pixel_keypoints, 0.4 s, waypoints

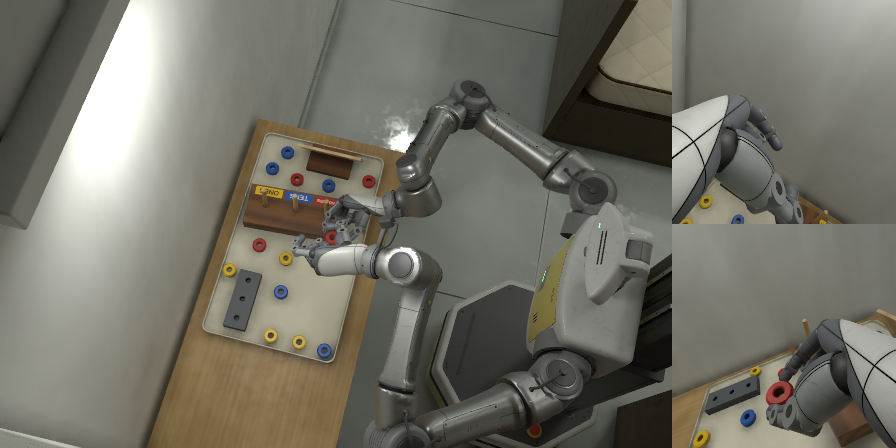R -5 26 1672, -57 76 32, -73 -64 24, 17, tips 15 27 134, 16 73 136, 7 48 68, -12 46 60. L -43 14 1423, -37 -48 80, 90 -40 18, 27, tips 15 -21 123, 16 -81 124, 7 -47 80, -11 -43 71. Camera 2517, 2 -37 -93

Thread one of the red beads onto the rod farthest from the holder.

R535412519506469522499460520t501511498i501489497m500500501r500500501 L500555500489502500465517500t500500500i499499500m500500500r500500499
